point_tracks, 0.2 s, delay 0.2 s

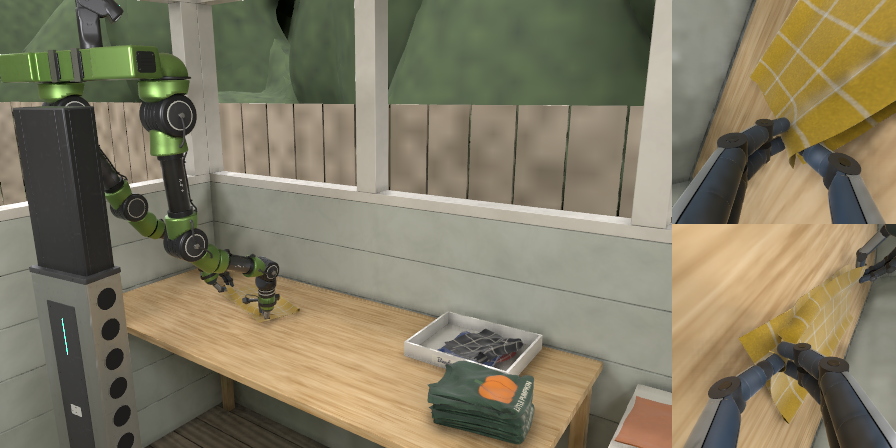R -268 323 2084, -18 48 86, -23 -87 43, 0, tips 0 -6 146, 12 1 147, -12 4 148. L -454 259 2357, 51 50 70, -8 84 -54, 0, tips 0 8 146, 12 -2 147, -12 -4 148. Base. Camera 1659, -2 -97 -25
0: (265.7, 297.7, 1.981)
1: (263.8, 311.7, 2.080)
2: (262.8, 306.7, 2.089)
3: (0.000, -0.006, 0.146)
4: (0.012, 0.001, 0.147)
5: (-0.012, 0.004, 0.148)
10: (208.8, 272.0, 2.272)
11: (227.3, 286.4, 2.352)
12: (228.1, 282.2, 2.362)
13: (0.000, 0.008, 0.146)
14: (0.012, -0.002, 0.147)
15: (-0.012, -0.004, 0.148)
base: (0.000, 0.000, 0.000)

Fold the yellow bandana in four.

0: (265.1, 297.9, 1.980)
1: (263.2, 312.0, 2.079)
2: (262.3, 307.0, 2.088)
3: (0.000, 0.004, 0.141)
4: (0.012, -0.006, 0.143)
5: (-0.012, -0.006, 0.143)
10: (208.5, 272.2, 2.271)
11: (226.9, 286.8, 2.351)
12: (227.8, 282.5, 2.361)
13: (0.000, -0.002, 0.142)
14: (0.012, 0.005, 0.144)
15: (-0.012, 0.005, 0.144)
